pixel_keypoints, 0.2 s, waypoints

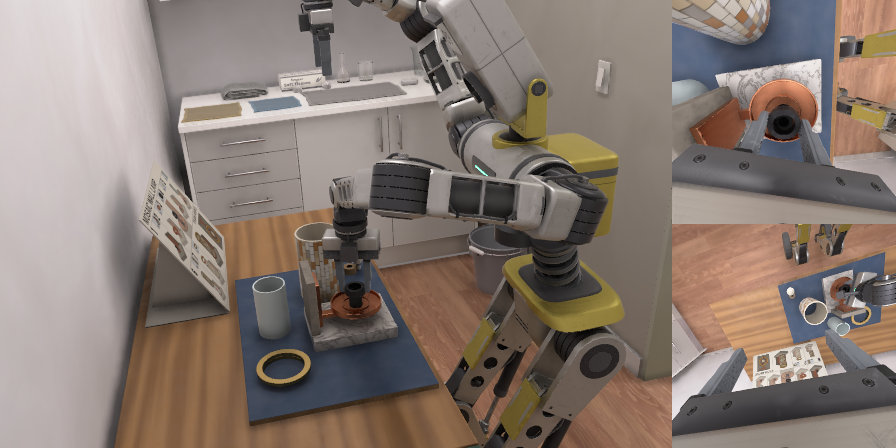R -29 -353 1340, 8 91 41, 15 40 -90, 110. L 39 128 1257, 8 91 41, 98 0 -18, 43. Base. Camera 1551, -8 -91 -42

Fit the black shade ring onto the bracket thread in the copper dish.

R481178500 L514517501530593501504592501 B500500500
